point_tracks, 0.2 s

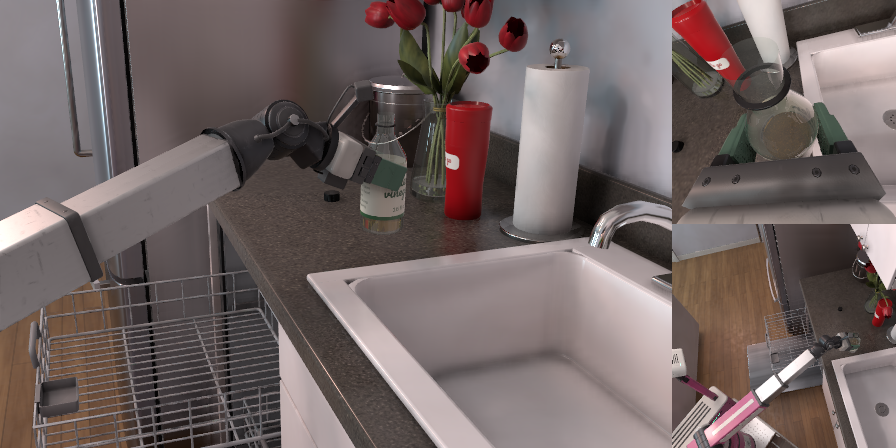R 73 -83 1118, 84 27 47, 37 34 -86, 68. Camera 788, 0 -95 -33
0: (315.8, 143.7, 1.062)
1: (371.2, 161.1, 1.155)
2: (395.5, 177.2, 1.080)

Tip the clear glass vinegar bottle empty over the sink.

0: (343.3, 149.2, 1.034)
1: (403.4, 165.6, 1.117)
2: (422.3, 186.0, 1.052)
